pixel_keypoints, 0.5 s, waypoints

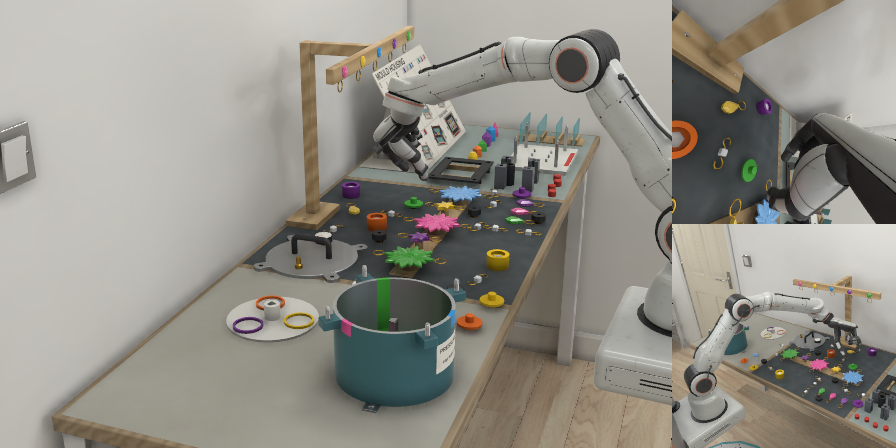R 183 -130 2153, 48 65 60, -54 -32 78, 31, tips 21 30 177, 22 104 178, 9 62 105, -14 58 93, -31 56 85. Base. Camera 790, -3 -93 -37

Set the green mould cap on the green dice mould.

R553385510581440512570432509i500499500m500500500r500500500l501500499 B500500500
